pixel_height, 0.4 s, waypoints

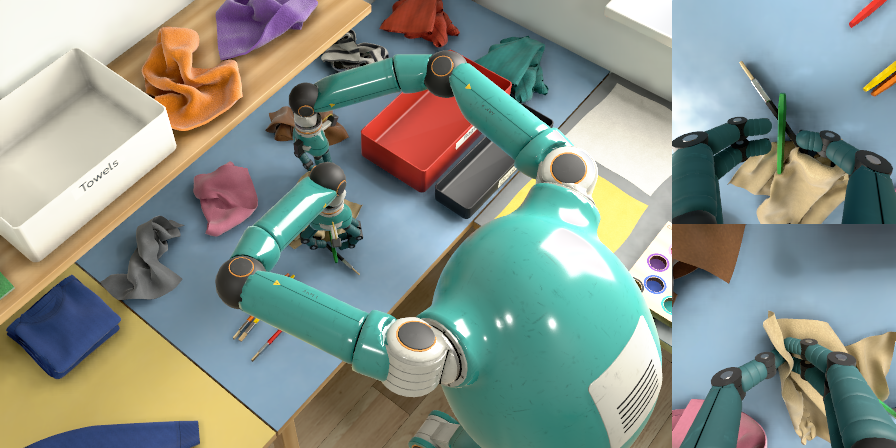R -111 1583 1250, 1 100 -3, 75 -3 -66, 0, tips 0 -5 143, 12 6 145, -12 6 145. L -68 1582 1043, 0 100 1, -99 0 -14, 23, tips 0 21 129, 12 -20 130, -12 -20 130. Base. Camera 1614, -3 82 57, 100 4 0

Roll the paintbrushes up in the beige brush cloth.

R313170032t500509495i500491496m500491496 L332249015500499500501t500500500i500501500m500500500 B500500500
